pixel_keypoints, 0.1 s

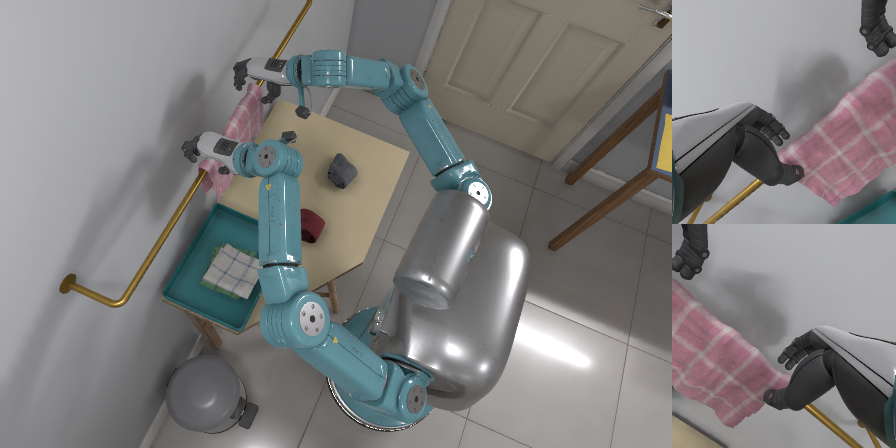R -186 -296 1139, -41 24 88, -83 -50 -25, 46, tips 15 16 124, 21 77 126, 4 77 125. L -263 -129 1058, -41 24 88, 83 50 25, 45, tips 15 -17 124, 21 -77 125, 4 -77 126. Base. Camera 2213, 10 -40 -91

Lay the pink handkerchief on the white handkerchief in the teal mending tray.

R431261502429316502402288501t500500500i500500500m500500500 L385374503389420503358393502t500500500i500500500m500500500 B500500500
